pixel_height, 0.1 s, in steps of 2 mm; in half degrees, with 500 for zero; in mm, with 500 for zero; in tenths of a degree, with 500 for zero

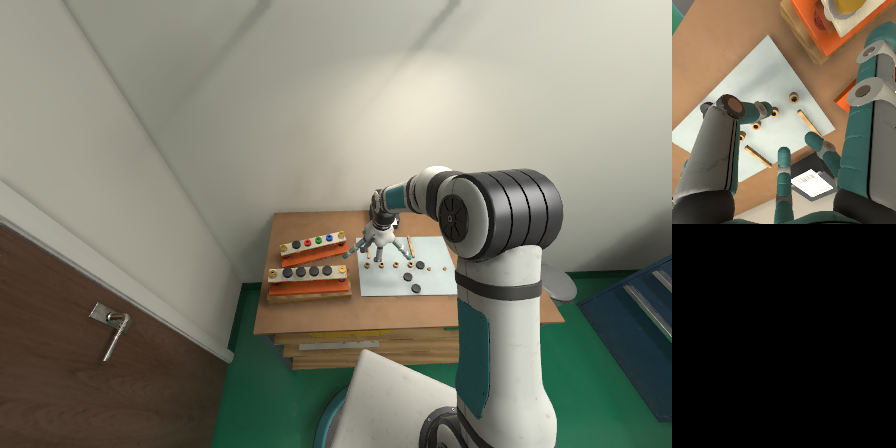R 145 732 497, 0 100 0, 2 0 100, 56, tips 0 -36 147, 111 -36 131, 21 29 146, -21 29 146, -113 -37 129. Base. Camera 1738, 0 76 65, 100 0 0

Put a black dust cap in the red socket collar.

R388254496500506500500t500500500i502499498m500501500r500500500l500500500
